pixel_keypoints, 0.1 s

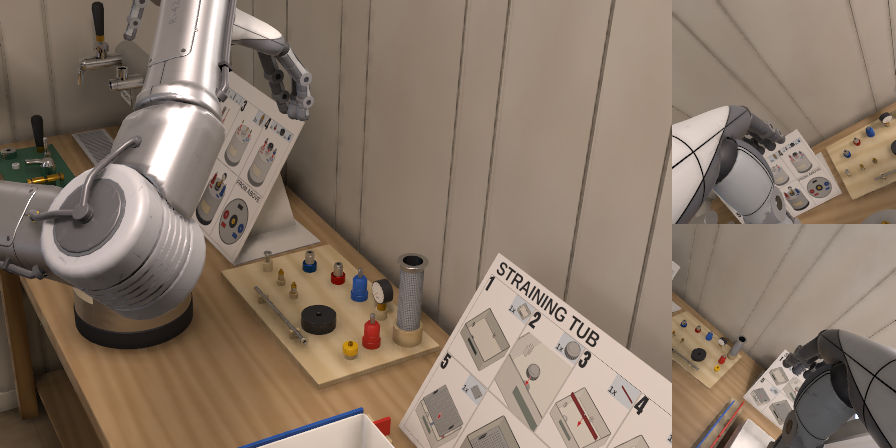R -105 -124 1147, -3 88 47, 82 -25 52, 104, tips 9 -10 133, 25 112 135, 7 113 135, -11 113 131. L -268 -312 1600, -3 88 48, -82 25 -52, 104, tips 9 10 133, 25 -112 135, 7 -113 135, -11 -113 131. Base. Camera 980, 3 -88 -48

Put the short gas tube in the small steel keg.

R408185499361355499454323499 L329116499297216499367198499 B504444518
